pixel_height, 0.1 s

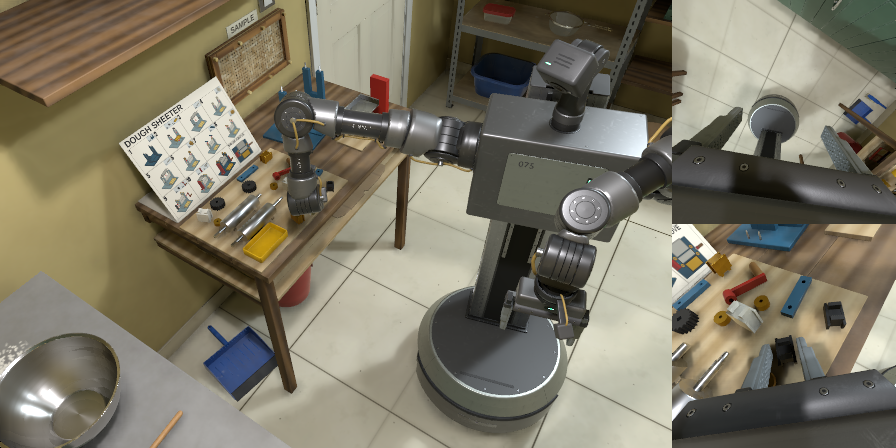R -152 1179 1224, -12 67 74, 99 0 17, 35. L 337 885 532, 0 100 0, -95 0 33, 110. Base. Camera 1213, -4 73 68, 100 5 0

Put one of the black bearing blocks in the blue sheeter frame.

R307197026499499501500 L536329328 B500500500
